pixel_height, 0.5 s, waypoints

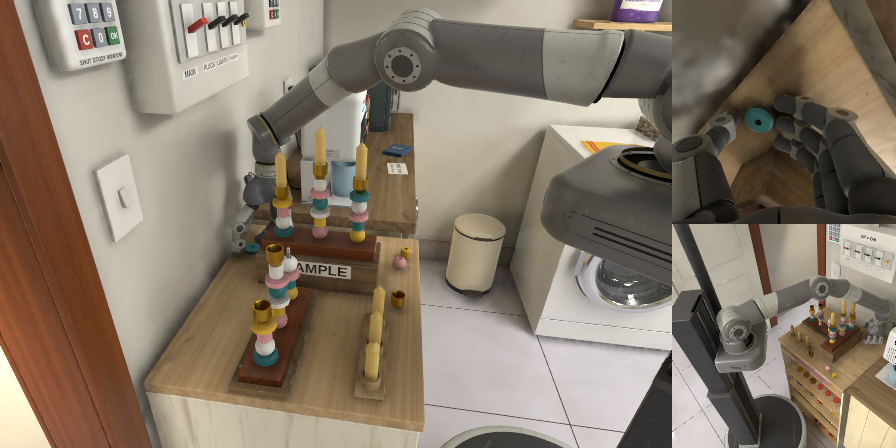R -165 550 892, -7 99 -13, 81 13 57, 49, tips 0 -73 176, 30 -4 167, 0 -1 170, -30 -3 167. Base. Camera 564, 1 48 87, 100 -2 0

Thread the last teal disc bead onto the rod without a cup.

R264242012500500500485t500515503i500500500m500499500r500500500 B500500500
